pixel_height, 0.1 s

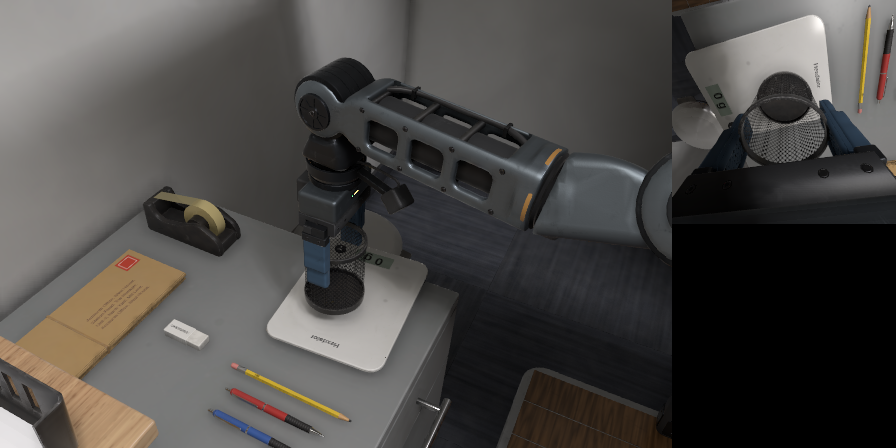R 0 531 586, -1 100 0, -47 0 -88, 80. Camera 651, 0 63 77, 100 0 0

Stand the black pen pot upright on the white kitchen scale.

R343261101500500499494
